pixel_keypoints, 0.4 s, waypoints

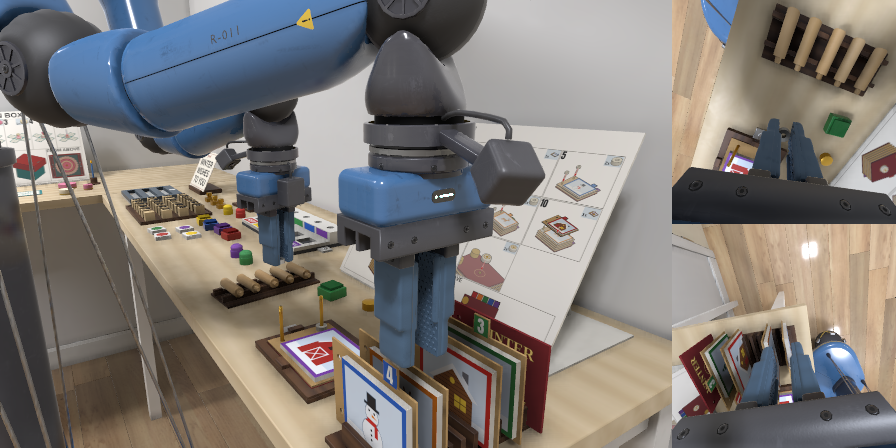R 55 81 350, 2 97 26, -86 15 -49, 19. L -83 43 708, 2 96 27, 69 -21 69, 13. Base. Camera 317, -2 -97 -26

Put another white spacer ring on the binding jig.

R580419500 L439452335455591338433598346 B500500500
